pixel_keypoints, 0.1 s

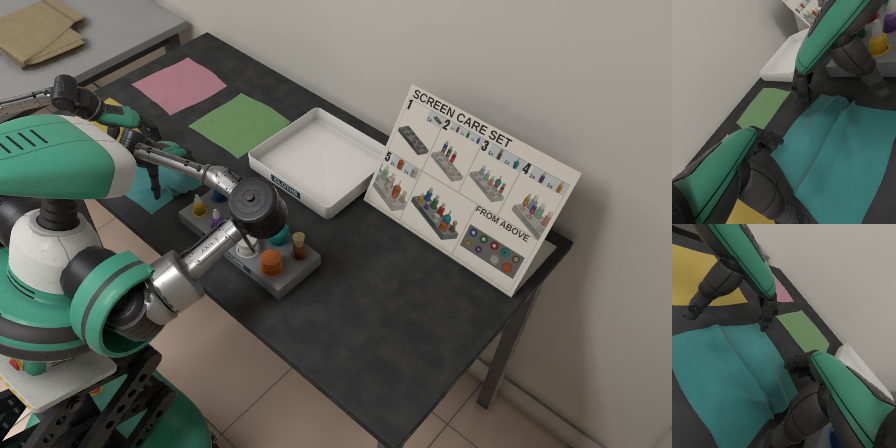R -402 -112 1527, 2 65 76, 32 -73 61, 96, tips 15 -11 123, 21 104 124, 4 105 125, -12 105 122, -28 102 104. L -507 -189 1596, 1 65 76, -93 29 -23, 96, tips 15 11 123, 21 -105 124, 4 -106 126, -12 -105 122, -28 -103 103. Base. Camera 1124, 1 -66 -75

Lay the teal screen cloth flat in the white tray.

R322375501322453503344409500t500507502i500493502m500495500r500495500l500497502 L286331501278395502321379501t500495502i500505501m500505499r500504500l500503502 B500500500
